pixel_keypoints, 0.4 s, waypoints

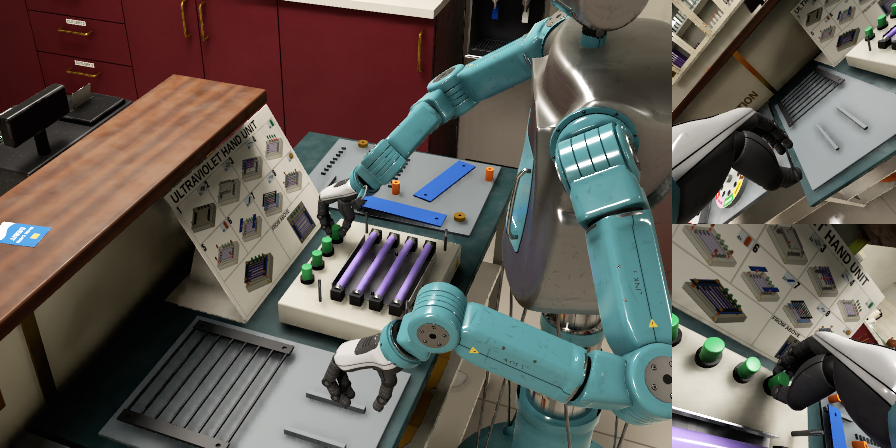R 2 13 1739, 1 83 56, -79 -34 51, 11, tips 13 35 123, 24 60 125, 5 61 125. L 39 251 1176, 2 83 56, 94 18 -29, 30, tips 15 -24 124, 23 -69 125, 7 -70 125. Base. Camera 1070, -2 -83 -56

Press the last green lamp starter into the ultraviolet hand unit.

R499432499504507501496502497t504519494i498491497m500489496 L524665500540764501510752500t500499500i500500500m500500500 B500500500
